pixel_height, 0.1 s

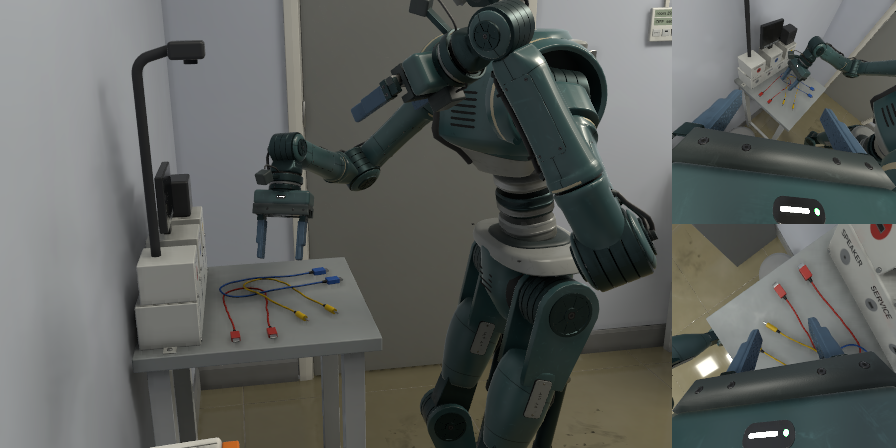R -119 445 1271, -9 90 -42, -98 0 20, 65. L 74 129 984, -57 50 65, 74 -3 67, 110. Base. Camera 576, -1 29 96, 100 2 0

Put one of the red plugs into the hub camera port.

R264271105500500500494 L390105447 B500500500
